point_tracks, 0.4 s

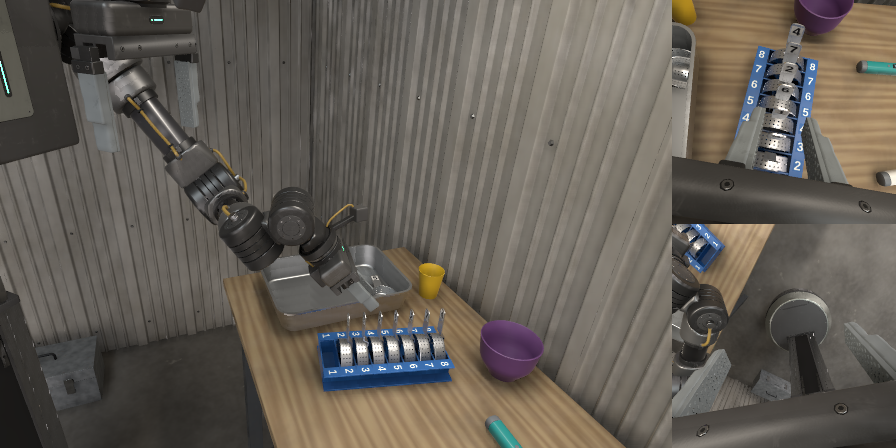R -200 -106 472, -4 90 44, -38 39 -84, 110. L 56 127 769, 60 67 43, 15 44 -89, 36. Camera 616, 4 -90 -44
0: (134.1, 2.2, 0.420)
1: (190.9, 114.7, 0.527)
2: (102.0, 139.1, 0.418)
10: (325.5, 251.1, 0.717)
11: (370.2, 304.2, 0.744)
12: (363.5, 285.5, 0.794)

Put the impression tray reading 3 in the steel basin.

0: (134.1, 2.3, 0.420)
1: (190.9, 114.8, 0.527)
2: (102.1, 139.2, 0.418)
10: (325.1, 264.0, 0.729)
11: (369.1, 315.8, 0.756)
12: (362.5, 296.7, 0.806)
